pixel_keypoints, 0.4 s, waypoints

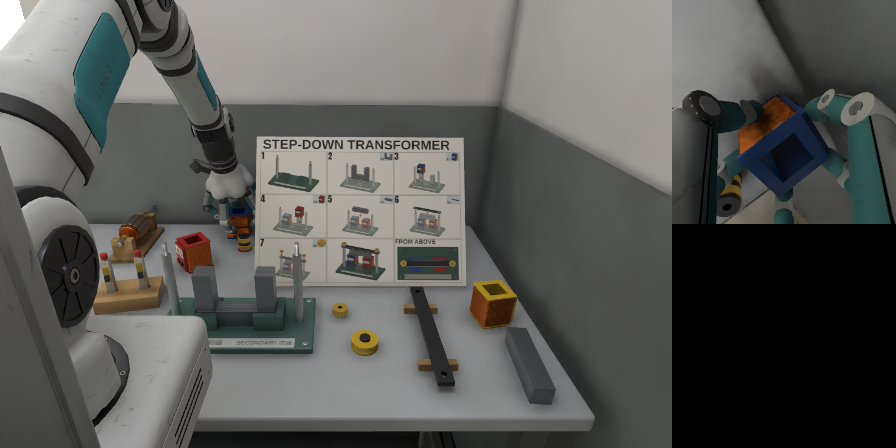R -233 -18 1047, 6 72 69, 99 -12 3, 67, tips 0 -41 147, 40 -13 147, 25 34 147, -25 34 147, -39 -12 147. Base. Camera 486, 1 -90 -43

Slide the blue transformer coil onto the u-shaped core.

R392428500388491500419484500t500504500i499500499m499499500r504495500l505501500 B500500500
